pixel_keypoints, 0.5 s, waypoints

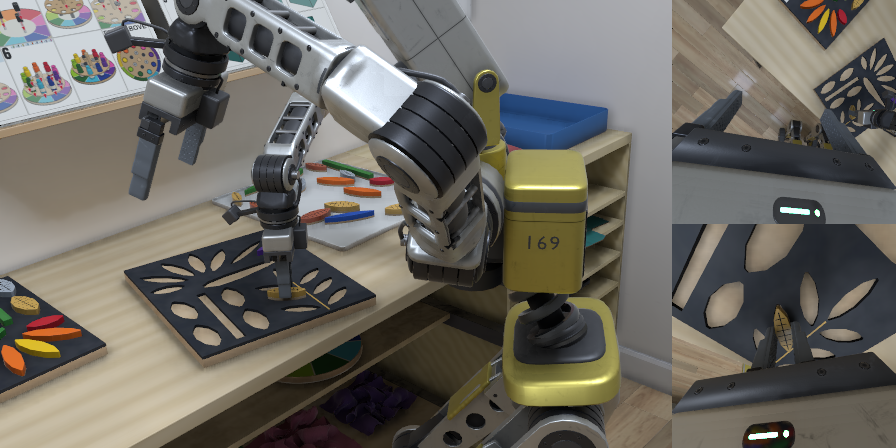R -87 109 1377, 7 92 39, 4 -39 92, 21. L -198 -64 920, -33 82 47, 28 -39 88, 110. Base. Camera 668, -7 -92 -38

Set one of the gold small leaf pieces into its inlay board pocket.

R443503501448608496451586506 L355277501 B500500500
